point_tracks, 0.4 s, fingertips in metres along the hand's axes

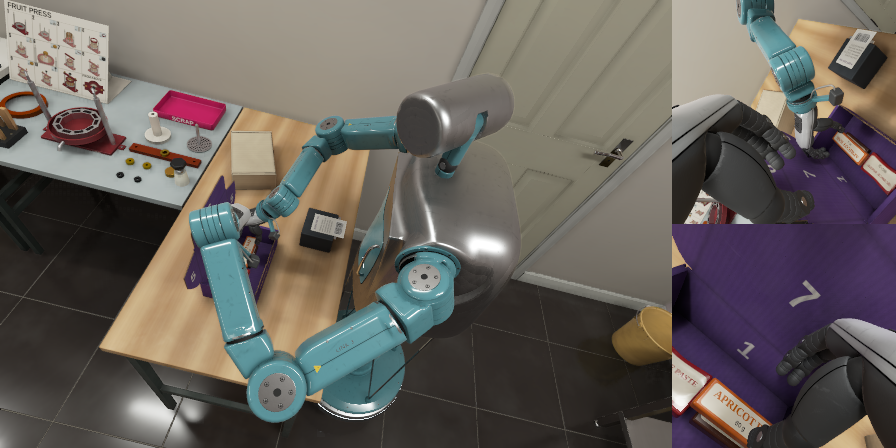R -280 45 1149, -16 61 77, -97 -23 -2, 57, tips 15 11 125, 21 83 125, 4 83 126. L -239 32 838, -40 51 76, -27 73 -63, 35, tips 15 -22 124, 22 -72 125, 4 -72 125. Base. Camera 1070, 16 -61 -77
0: (243.4, 212.7, 1.057)
1: (256.6, 240.3, 1.150)
2: (232.2, 234.6, 1.148)
3 thumb: (0.015, 0.011, 0.125)
4 index: (0.021, 0.083, 0.125)
5 middle: (0.004, 0.083, 0.126)
10: (239.8, 208.7, 0.747)
11: (223.1, 246.8, 0.821)
12: (234.1, 228.4, 0.855)
13 thumb: (0.015, -0.022, 0.124)
14 index: (0.022, -0.072, 0.125)
15 middle: (0.004, -0.072, 0.125)
base: (0.000, 0.000, 0.000)

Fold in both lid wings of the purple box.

0: (262.6, 203.7, 1.073)
1: (267.4, 235.8, 1.152)
2: (249.2, 230.0, 1.151)
3 thumb: (0.015, 0.019, 0.125)
4 index: (0.021, 0.073, 0.126)
5 middle: (0.004, 0.074, 0.126)
10: (226.5, 214.9, 0.741)
11: (217.5, 252.0, 0.824)
12: (225.3, 231.0, 0.854)
13 thumb: (0.015, -0.021, 0.124)
14 index: (0.022, -0.072, 0.126)
15 middle: (0.004, -0.073, 0.125)
